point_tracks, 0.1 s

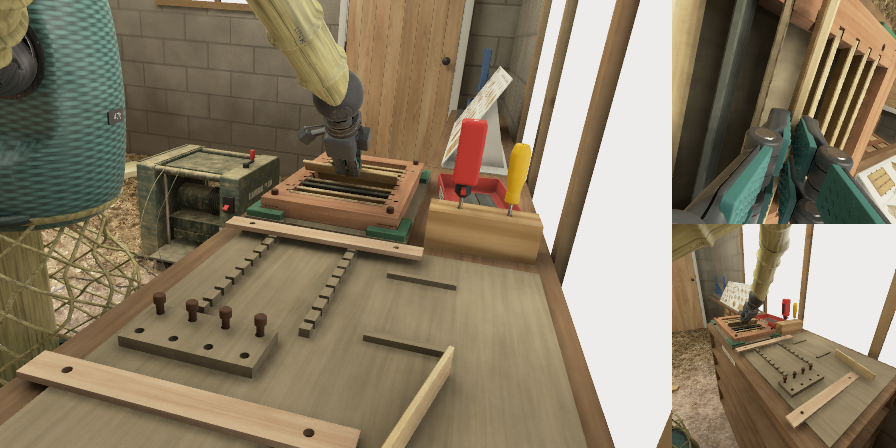R 26 -121 1019, 10 41 91, 24 -89 38, 5. Base. Camera 344, 7 -93 -36
0: (342.6, 132.1, 0.911)
1: (346.0, 170.5, 1.015)
2: (348.7, 160.3, 1.024)
base: (0.000, 0.000, 0.000)

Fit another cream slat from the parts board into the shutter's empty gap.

0: (344.1, 134.4, 0.918)
1: (347.8, 171.2, 1.023)
2: (350.0, 163.2, 1.030)
